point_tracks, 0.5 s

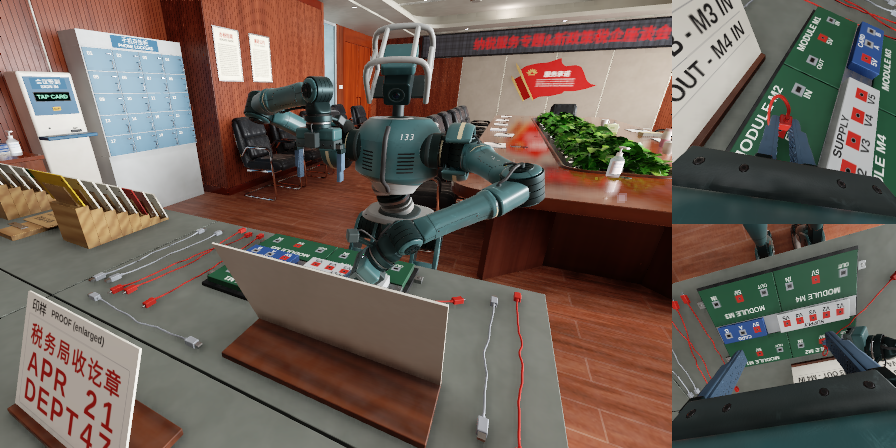R -43 -132 857, 1 92 38, 89 17 -42, 110. L 6 155 773, -68 60 41, 21 -37 90, 15. Base. Camera 512, -1 -92 -38
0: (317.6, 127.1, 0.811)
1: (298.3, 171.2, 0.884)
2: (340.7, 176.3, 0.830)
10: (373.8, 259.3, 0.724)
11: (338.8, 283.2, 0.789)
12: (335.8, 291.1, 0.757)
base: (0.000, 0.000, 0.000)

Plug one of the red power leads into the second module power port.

0: (317.6, 127.2, 0.811)
1: (298.3, 171.4, 0.884)
2: (340.7, 176.4, 0.830)
10: (373.7, 261.9, 0.726)
11: (338.2, 287.2, 0.784)
12: (336.5, 291.8, 0.765)
